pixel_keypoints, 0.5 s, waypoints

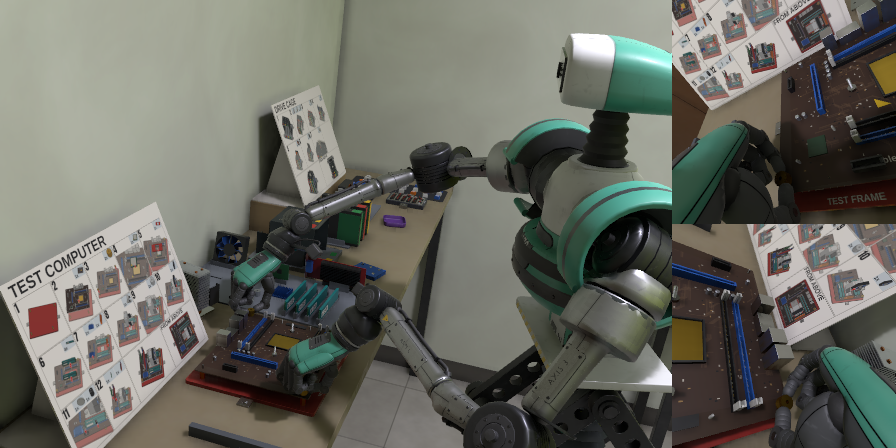R -182 193 1472, -12 94 33, -81 10 -58, 2, tips 17 35 106, 18 61 108, 7 43 73, -10 40 65, -21 39 59. L -56 300 1221, -12 93 36, 99 9 10, 4, tips 18 -34 107, 18 -61 108, 7 -44 74, -10 -40 66, -22 -39 60. Base. Camera 1565, 10 -93 -35

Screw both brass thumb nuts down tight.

R418558499418633497410634503t503520487i504480487m500500494r500500494l501501495 L474664500471753497462749503t502484491i504517491m500500495r500500495l501499495 B500500500
